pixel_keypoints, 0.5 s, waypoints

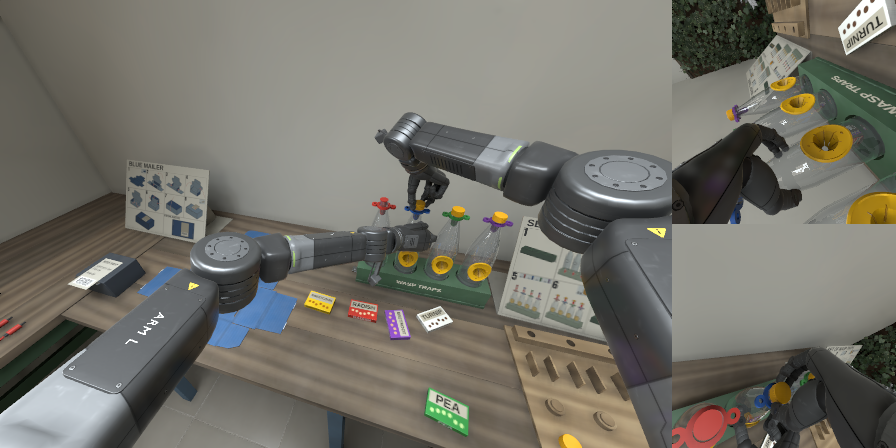R 227 -56 645, 0 81 59, 88 -28 39, 26, tips 14 26 124, 24 67 125, 6 67 125, -10 41 58, -22 40 53. L 227 31 702, 25 -23 94, -96 -16 21, 53, tips 15 -12 124, 24 -81 126, 7 -79 125, -10 -43 56, -22 -42 51. Base. Head 0 36. Camera 647, 0 -80 -59

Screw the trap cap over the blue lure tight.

R592405501581476479582461520t501494500i500507500m500505500r500498503l500500503 L578534500566512498586516502t503469493i499518497m500514497r500500500l500500500 B500500500 E501500
